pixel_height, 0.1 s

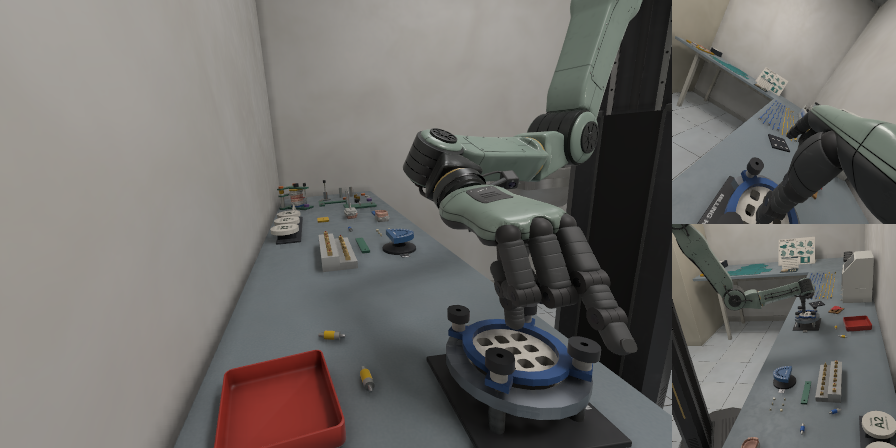R 200 190 276, 14 90 -41, 7 -42 -90, 82, tips 19 -13 148, 20 123 149, 8 53 89, -14 48 80. Camera 317, -2 25 97, 100 8 0

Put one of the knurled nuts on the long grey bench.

R555322126501506499499t500501501i500499500m500500500r500500500
